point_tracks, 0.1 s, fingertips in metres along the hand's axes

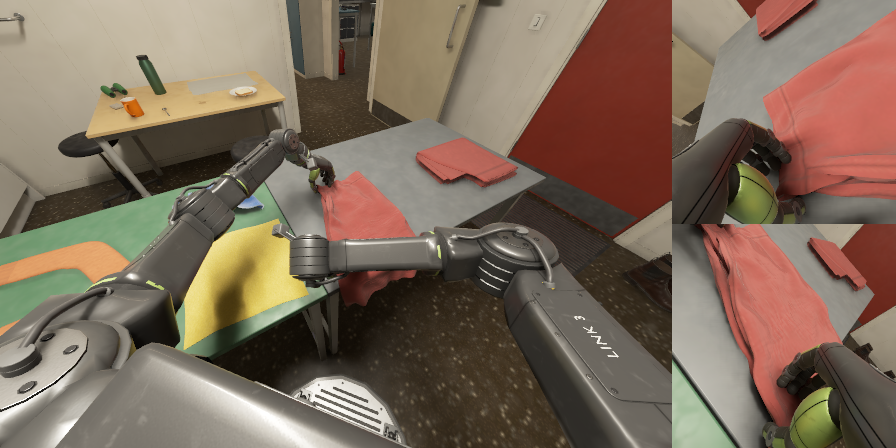R 12 116 567, -1 66 75, 64 -58 51, 40, tips 15 19 124, 21 74 125, 4 74 125, -13 74 121, -28 77 109. L -48 -132 787, 0 67 75, -78 47 -41, 40, tips 15 -19 124, 21 -74 125, 4 -74 125, -13 -75 122, -28 -77 109. Base. Head 18 48. Camera 1329, 0 -67 -74
0: (340.9, 240.2, 0.478)
1: (332.0, 277.2, 0.552)
2: (346.9, 261.0, 0.583)
3 thumb: (0.015, 0.019, 0.124)
4 index: (0.021, 0.074, 0.125)
5 middle: (0.004, 0.074, 0.125)
6 ring: (-0.013, 0.074, 0.121)
7 little: (-0.028, 0.077, 0.109)
10: (319.4, 155.0, 0.697)
11: (314.3, 189.0, 0.774)
12: (328.1, 182.2, 0.799)
13 thumb: (0.015, -0.019, 0.124)
14 index: (0.021, -0.074, 0.125)
15 middle: (0.004, -0.074, 0.125)
16 ring: (-0.013, -0.075, 0.122)
17 little: (-0.028, -0.077, 0.109)
base: (0.000, 0.000, 0.000)
head: (0.314, 0.836)

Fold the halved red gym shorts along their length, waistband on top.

0: (340.9, 240.2, 0.477)
1: (332.0, 277.3, 0.552)
2: (346.9, 261.0, 0.583)
3 thumb: (0.015, 0.018, 0.124)
5 middle: (0.004, 0.075, 0.125)
6 ring: (-0.013, 0.075, 0.121)
7 little: (-0.027, 0.077, 0.109)
10: (319.4, 155.1, 0.697)
11: (314.3, 189.0, 0.774)
12: (328.1, 182.2, 0.799)
15 middle: (0.005, -0.075, 0.125)
